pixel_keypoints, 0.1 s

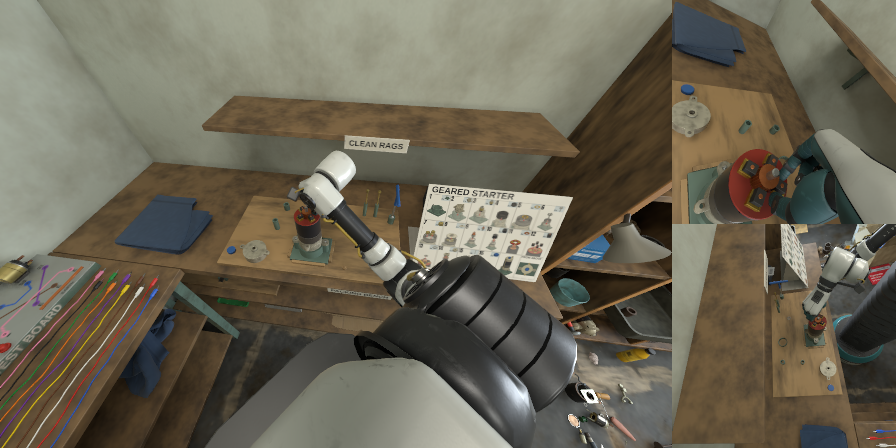R -74 -47 695, 1 64 77, -60 -61 52, 6, tips 15 32 124, 15 63 125, 6 43 74, -10 40 65, -21 39 59. Base. Head -43 49. Camera 725, 0 -65 -76

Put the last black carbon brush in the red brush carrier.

R472430500477478503474473496t500502500i500497499m500500497r500500496l500501498 B500500500
